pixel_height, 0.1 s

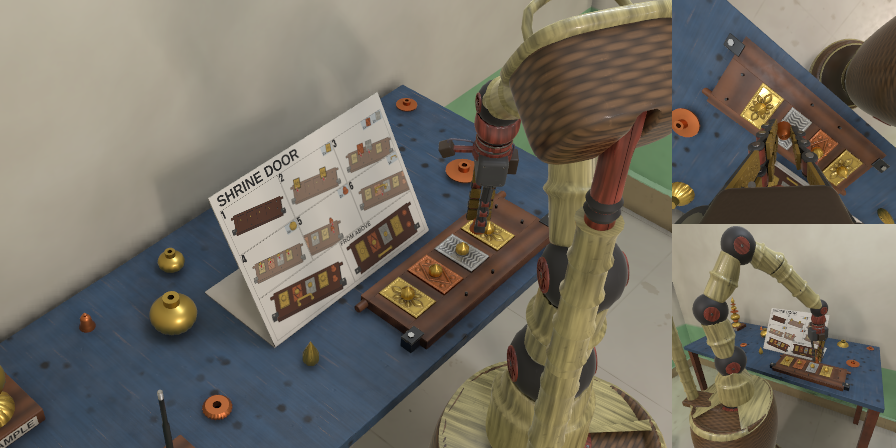R 276 1312 1409, -2 100 5, -4 5 -100, 20. Base. Camera 1422, 0 69 73, 100 -1 0

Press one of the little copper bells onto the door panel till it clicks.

R498204109496500499489 B500500500
